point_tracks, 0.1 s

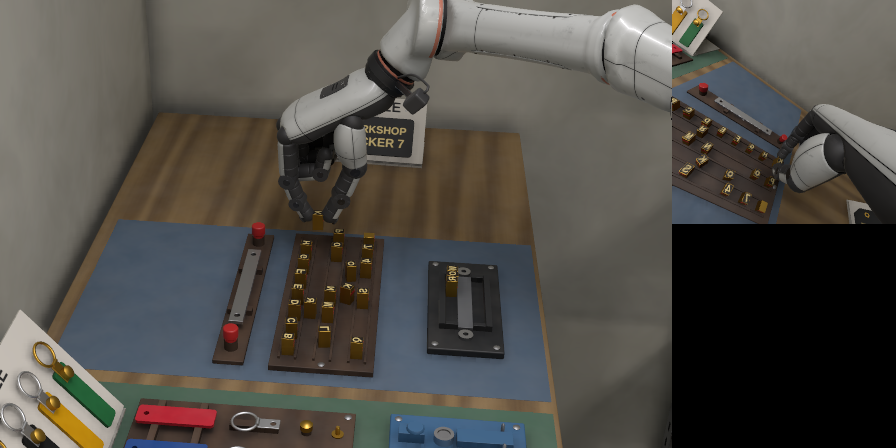R -23 -20 1459, -4 86 51, -99 -9 8, 0, tips 22 51 176, 23 81 178, 9 61 96, -14 58 85, -30 58 77. Base. Camera 799, 3 -86 -51
0: (319.7, 123.9, 1.398)
1: (324.7, 208.2, 1.458)
2: (309.5, 206.8, 1.459)
3: (0.022, 0.051, 0.176)
4: (0.023, 0.081, 0.178)
5: (0.009, 0.061, 0.096)
6: (-0.014, 0.058, 0.085)
7: (-0.030, 0.058, 0.077)
base: (0.000, 0.000, 0.000)

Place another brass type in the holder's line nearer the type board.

0: (351.3, 127.1, 1.368)
1: (355.1, 213.0, 1.428)
2: (339.6, 211.6, 1.430)
3: (0.022, 0.062, 0.173)
4: (0.025, 0.071, 0.175)
5: (0.009, 0.061, 0.093)
6: (-0.015, 0.059, 0.081)
7: (-0.030, 0.059, 0.074)
